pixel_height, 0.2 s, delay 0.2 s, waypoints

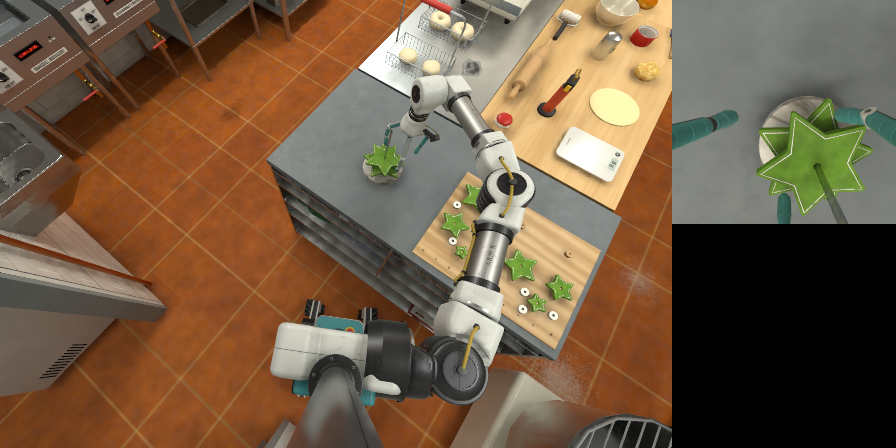R 231 938 629, -6 100 -2, -96 -7 -26, 116, tips 0 -61 199, 57 33 199, -57 33 200. Base. Camera 1027, 0 93 36, 100 0 0

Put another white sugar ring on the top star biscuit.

R416161095500500500494t500500500i496497500m504497500 B500500501
